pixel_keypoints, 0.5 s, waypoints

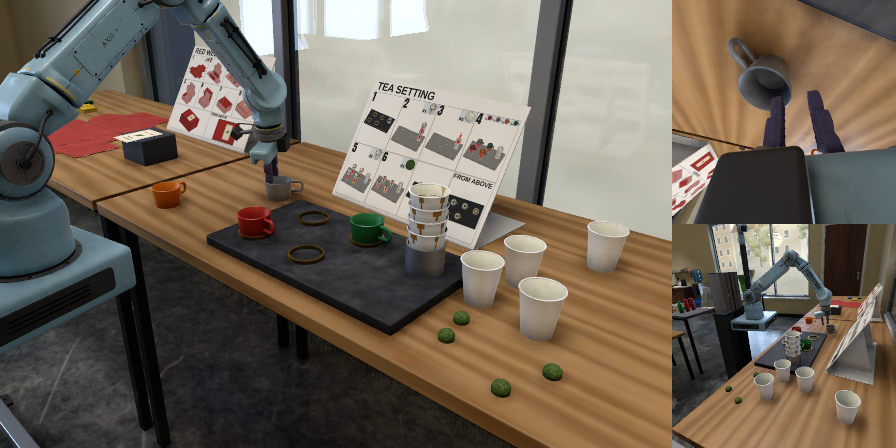R -147 -123 1374, 5 85 52, -25 51 -82, 24. Base. Camera 505, -1 -91 -41

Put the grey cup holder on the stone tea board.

R433368509441432509435444509
